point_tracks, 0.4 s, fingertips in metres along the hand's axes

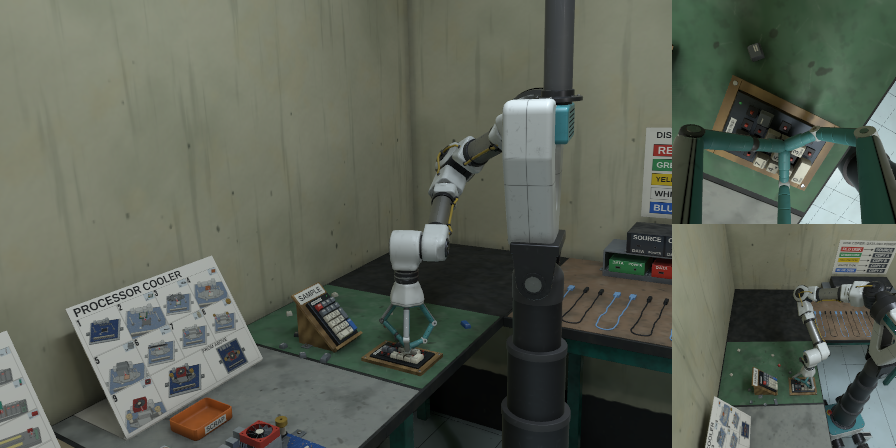R 184 336 1586, 5 97 24, 77 11 -63, 0, tips 0 -4 166, 5 3 166, -5 3 166. Base. Camera 724, -6 -97 -24
0: (406.5, 311.3, 1.558)
1: (404.5, 354.8, 1.593)
2: (411.2, 356.8, 1.580)
3 thumb: (0.000, -0.004, 0.166)
4 index: (0.005, 0.003, 0.166)
5 middle: (-0.005, 0.003, 0.166)
base: (0.000, 0.000, 0.000)

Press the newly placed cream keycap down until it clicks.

0: (406.9, 309.1, 1.556)
1: (405.0, 352.6, 1.591)
2: (411.7, 354.5, 1.578)
3 thumb: (0.000, 0.001, 0.164)
4 index: (-0.003, -0.002, 0.163)
5 middle: (0.002, -0.001, 0.163)
